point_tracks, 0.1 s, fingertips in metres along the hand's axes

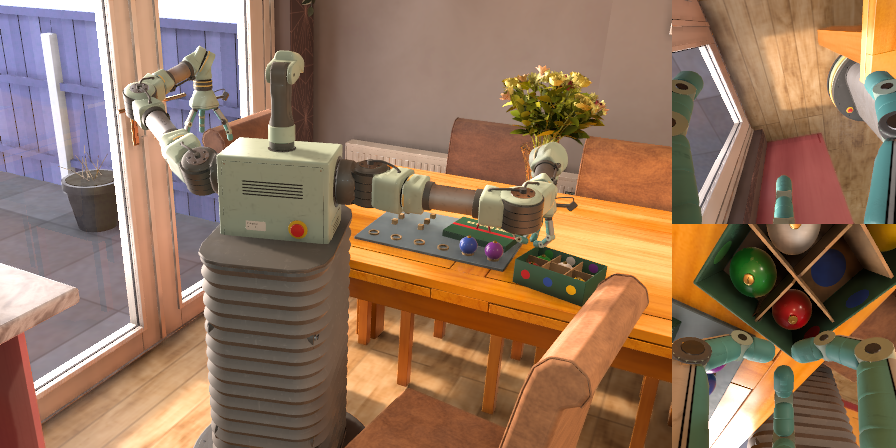R 524 54 1813, -8 92 38, -47 30 -83, 18, tips 0 -17 132, 14 8 132, -15 8 132. L -425 -291 2208, -1 93 38, 98 8 -17, 142, tips 0 82 147, 71 -41 147, -71 -41 147. Base. Camera 1619, 1 -92 -38
0: (538.7, 201.2, 1.768)
1: (531.8, 240.8, 1.829)
2: (528.5, 245.3, 1.798)
3 thumb: (0.000, -0.017, 0.132)
4 index: (0.014, 0.008, 0.132)
5 middle: (-0.015, 0.008, 0.132)
10: (202.8, 97.3, 2.162)
11: (228.6, 135.5, 2.194)
12: (181.5, 132.4, 2.221)
13 thumb: (0.000, 0.082, 0.147)
14 index: (0.071, -0.041, 0.147)
15 middle: (-0.071, -0.041, 0.147)
base: (0.000, 0.000, 0.000)

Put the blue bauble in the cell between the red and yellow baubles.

0: (519.0, 189.1, 1.802)
1: (514.0, 228.4, 1.863)
2: (509.6, 232.6, 1.832)
5 middle: (-0.015, 0.009, 0.132)
10: (202.8, 97.4, 2.163)
11: (228.7, 135.5, 2.194)
12: (181.5, 132.4, 2.222)
